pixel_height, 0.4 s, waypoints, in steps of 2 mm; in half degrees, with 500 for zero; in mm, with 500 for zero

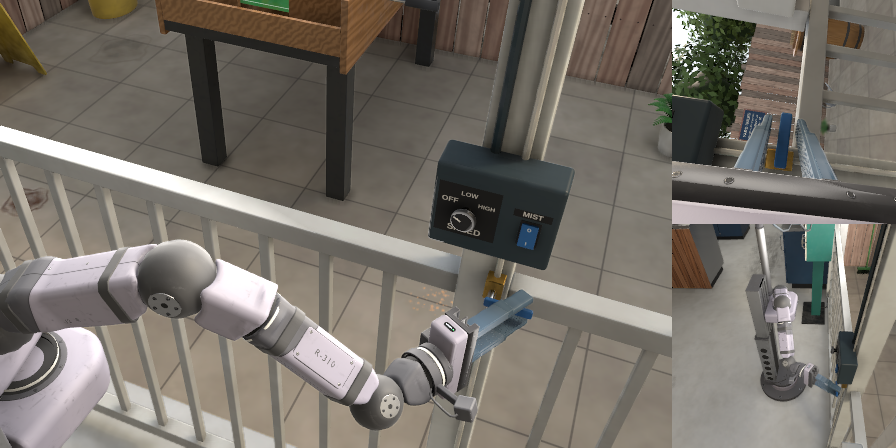R 283 786 698, 80 1 60, 0 100 -1, 35. Camera 1838, 1 66 75, 100 -1 0

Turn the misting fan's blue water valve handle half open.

R518309526500500500465
